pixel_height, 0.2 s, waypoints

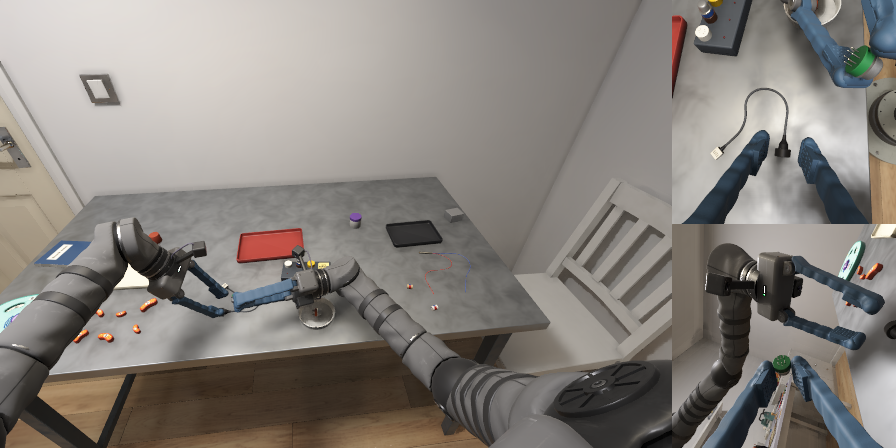R -202 523 425, -91 -11 -40, -29 87 40, 17. L -281 588 475, 45 88 16, 4 16 -99, 34. Camera 641, 0 60 80, 100 0 0

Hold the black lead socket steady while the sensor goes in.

R239302121492498499492 L217302053
